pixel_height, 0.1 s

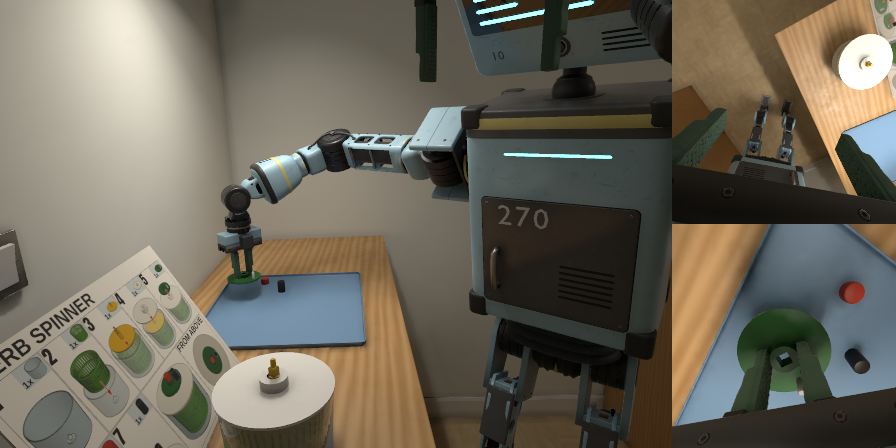R -278 419 1123, 0 100 0, 73 0 68, 26. L 145 -37 444, -1 100 -1, -75 0 66, 110. Base. Camera 493, -1 25 97, 100 5 0

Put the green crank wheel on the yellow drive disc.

R242269080500500500474 L482063530 B500500500
